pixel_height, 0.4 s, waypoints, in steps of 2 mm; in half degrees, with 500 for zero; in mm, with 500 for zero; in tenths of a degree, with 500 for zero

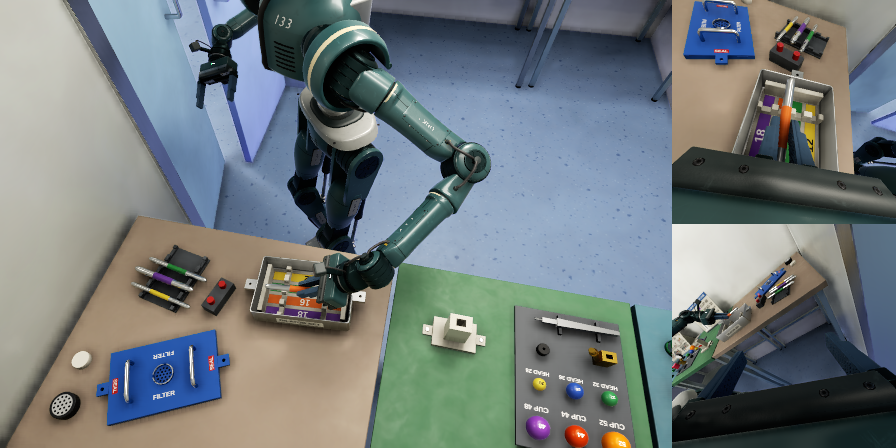R -384 847 1004, -6 36 -93, -89 39 21, 110. L -100 905 418, -76 65 10, 13 0 99, 14. Base. Camera 1840, -2 83 55, 100 3 0

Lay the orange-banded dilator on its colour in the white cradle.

R214099497 L303290464500499501486 B500500500
